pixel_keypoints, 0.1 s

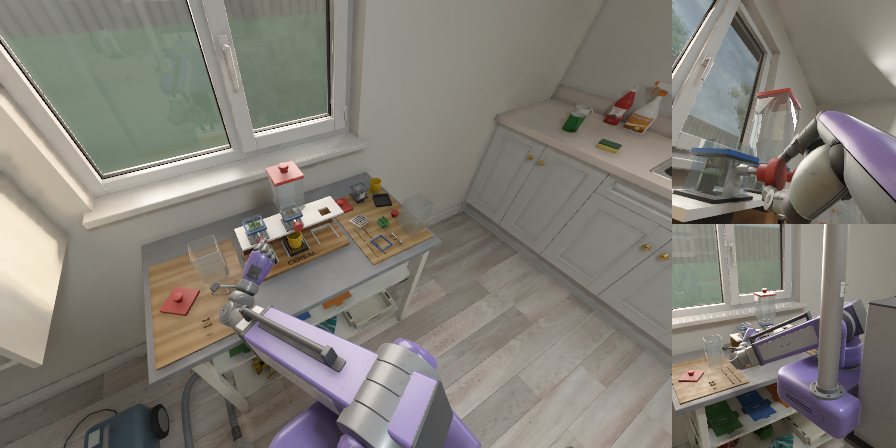R -240 70 888, 6 -48 88, 45 -77 -45, 13, tips 16 22 122, 16 67 123, 7 33 70, -8 29 64, -17 31 57. Base. Camera 874, 0 -71 -71

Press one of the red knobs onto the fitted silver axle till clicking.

R415563501425532498427526504t502518495i502482496m500500501r500500499l501500501 B500500500
